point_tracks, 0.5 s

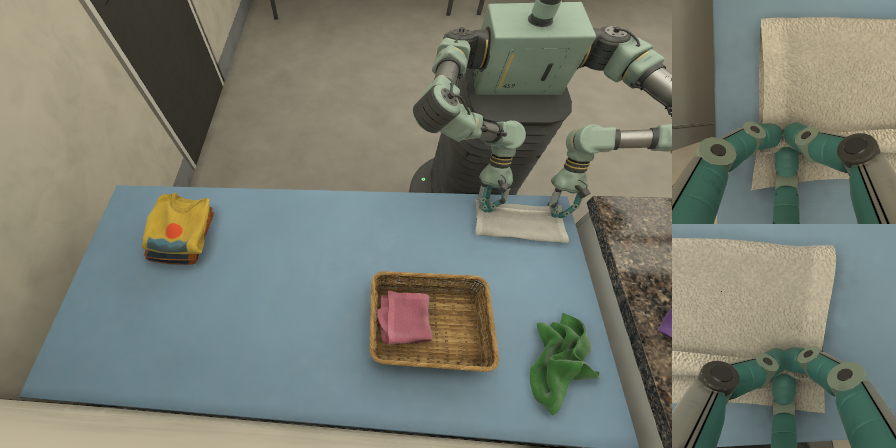R 493 -54 1162, 0 84 54, -78 -34 52, 0, tips 0 -5 147, 5 3 147, -12 7 145. L 703 -36 1135, -1 84 54, -92 21 -33, 2, tips 0 9 146, 6 -6 148, -10 -3 145. Base. Camera 1835, -7 -49 -87
0: (496.2, 172.5, 1.097)
1: (490.2, 207.5, 1.156)
2: (483.9, 205.5, 1.167)
3: (0.000, -0.005, 0.147)
4: (0.005, 0.003, 0.147)
5: (-0.012, 0.007, 0.145)
10: (570.2, 177.3, 1.071)
11: (554.1, 212.5, 1.132)
12: (559.1, 211.1, 1.139)
13: (0.000, 0.009, 0.146)
14: (0.006, -0.006, 0.148)
15: (-0.010, -0.003, 0.145)
base: (0.000, 0.000, 0.000)

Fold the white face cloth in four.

0: (495.9, 170.9, 1.099)
1: (496.8, 208.1, 1.147)
2: (476.7, 201.8, 1.181)
3: (0.000, 0.027, 0.122)
4: (-0.032, -0.019, 0.108)
5: (0.023, -0.014, 0.114)
10: (569.9, 175.4, 1.074)
11: (549.5, 212.0, 1.127)
12: (563.7, 208.2, 1.148)
13: (0.000, -0.023, 0.123)
14: (-0.032, 0.018, 0.107)
15: (0.025, 0.015, 0.113)
base: (-0.033, 0.000, 0.000)
